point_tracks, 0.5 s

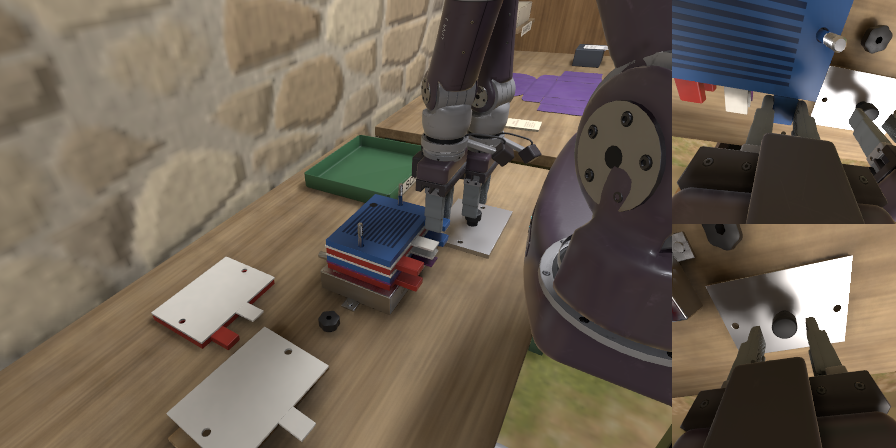R 279 -40 833, 7 83 55, 55 -49 68, 50. L 176 -9 717, 7 83 55, 55 -49 68, 25. Base. Camera 1324, -6 -83 -56
0: (481.3, 147.2, 0.767)
1: (468.0, 211.2, 0.809)
2: (479.2, 195.2, 0.857)
10: (442.3, 153.8, 0.650)
11: (441.8, 211.7, 0.732)
12: (431.8, 224.5, 0.701)
base: (0.000, 0.000, 0.000)

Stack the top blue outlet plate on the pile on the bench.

0: (481.1, 147.2, 0.767)
1: (467.8, 211.2, 0.810)
2: (479.0, 195.2, 0.857)
10: (443.5, 111.3, 0.613)
11: (440.2, 180.5, 0.686)
12: (435.3, 186.0, 0.671)
